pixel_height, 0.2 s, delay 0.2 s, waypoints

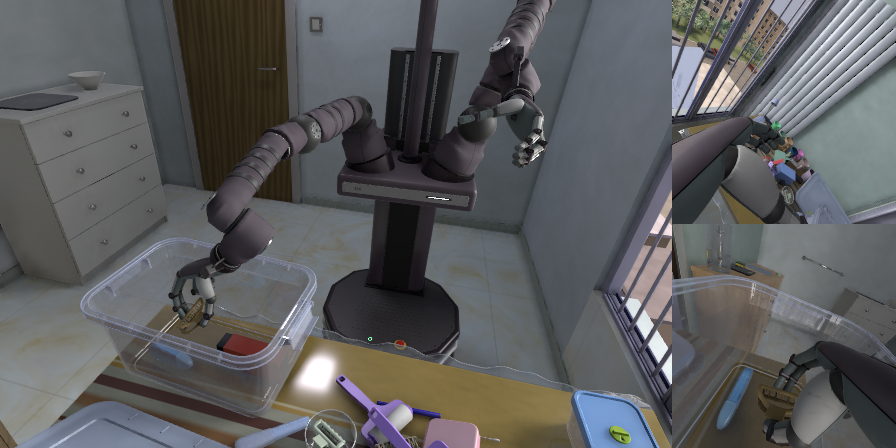R -297 600 621, -17 96 -21, -90 -6 44, 37, tips 15 12 140, 23 64 141, 6 65 141, -9 34 63, -23 33 57. L 298 215 718, -82 25 -51, -56 -17 81, 114, tips 15 24 137, 21 -109 141, 4 -109 141, -13 -110 136, -28 -111 118. Camera 688, 1 51 86, 100 -2 0

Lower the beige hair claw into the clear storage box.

R196330041500500500485t500503500i500499500m500498499r500499502l500499502 L489132473500500500500
